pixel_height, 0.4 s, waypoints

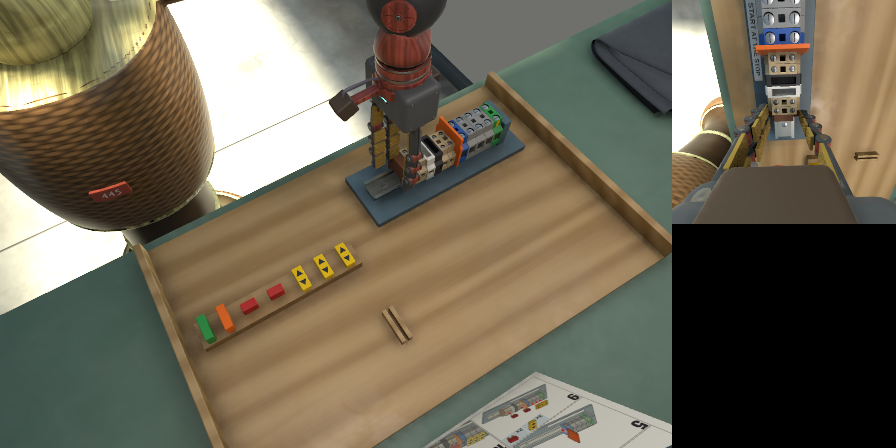R 62 578 429, 3 100 -2, 51 -3 -86, 48. Camera 644, -4 87 50, 100 5 0

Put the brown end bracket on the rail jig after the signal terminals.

R394169054500500500491
